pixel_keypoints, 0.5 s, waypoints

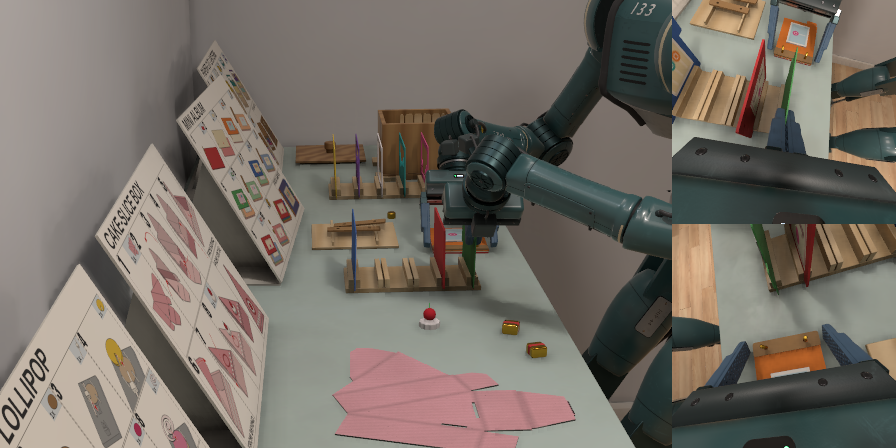R 210 25 1895, 0 92 -39, -100 0 2, 101. L 209 18 1704, -2 48 88, 100 1 2, 1. Base. Camera 597, -2 -96 -29

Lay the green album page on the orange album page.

R621391497660487497584482495 L647405490641467491630467491 B500500500
